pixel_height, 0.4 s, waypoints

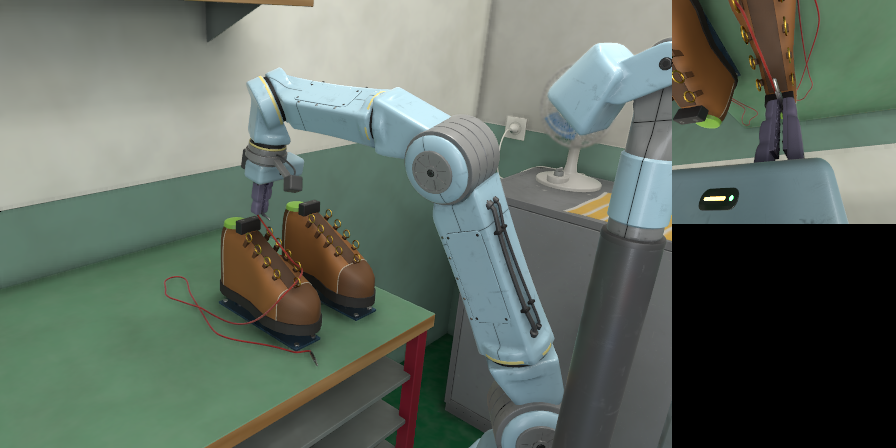R -120 333 946, -14 98 10, -66 -2 -75, 5. Base. Camera 563, 2 36 93, 100 -5 0

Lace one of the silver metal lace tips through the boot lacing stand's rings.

R244203231504418482495 B500500500
